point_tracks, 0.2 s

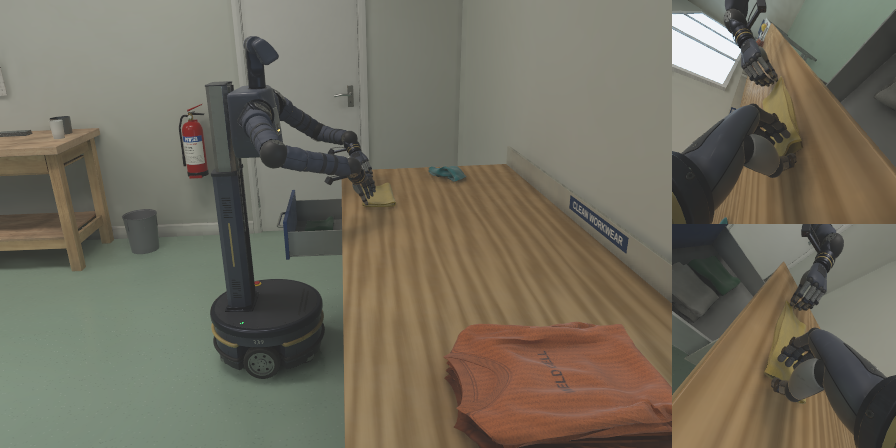R 117 -99 2180, 38 79 47, 0 -51 86, 27, tips 15 26 124, 21 68 125, 4 67 125, -13 68 122, -27 69 110. L 120 -188 2427, 38 91 14, 2 -16 99, 26, tips 15 -27 124, 21 -67 125, 4 -67 125, -12 -68 122, -27 -70 109. Base. Camera 1490, -4 -94 -34
0: (353.5, 172.8, 2.123)
1: (364.8, 200.9, 2.160)
2: (364.3, 195.4, 2.200)
3: (0.015, 0.026, 0.124)
4: (0.021, 0.068, 0.125)
5: (0.004, 0.067, 0.125)
6: (-0.013, 0.068, 0.122)
7: (-0.027, 0.069, 0.110)
10: (352.0, 155.1, 2.410)
11: (362.1, 180.0, 2.449)
12: (362.4, 180.8, 2.404)
13: (0.015, -0.027, 0.124)
14: (0.021, -0.067, 0.125)
15: (0.004, -0.067, 0.125)
16: (-0.012, -0.068, 0.122)
17: (-0.027, -0.070, 0.109)
base: (0.000, 0.000, 0.000)

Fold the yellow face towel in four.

0: (353.4, 171.8, 2.108)
1: (364.8, 200.5, 2.142)
2: (364.2, 194.2, 2.187)
3: (0.015, 0.023, 0.125)
4: (0.021, 0.071, 0.125)
5: (0.004, 0.071, 0.125)
6: (-0.013, 0.071, 0.122)
7: (-0.028, 0.074, 0.110)
10: (351.9, 153.0, 2.417)
11: (361.9, 177.8, 2.459)
12: (362.3, 178.7, 2.408)
13: (0.015, -0.024, 0.124)
14: (0.021, -0.071, 0.125)
15: (0.004, -0.071, 0.125)
16: (-0.012, -0.071, 0.121)
17: (-0.027, -0.073, 0.109)
